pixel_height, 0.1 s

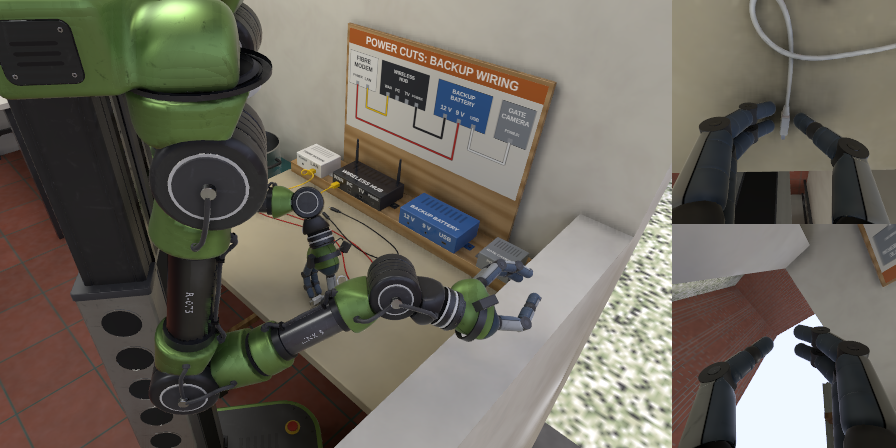R 312 541 549, 87 7 49, -38 -53 76, 22, tips 0 -20 146, 12 19 147, -12 19 147. L -24 847 825, -7 99 -8, 62 -2 -78, 20, tips 0 20 145, 12 -18 146, -12 -18 147. Base. Camera 865, 1 61 80, 100 -2 0

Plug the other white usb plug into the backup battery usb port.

R524287324500500500499t500500500i500499500m500499500 L318295015500500500491t500496500i500503501m500505500 B500500500
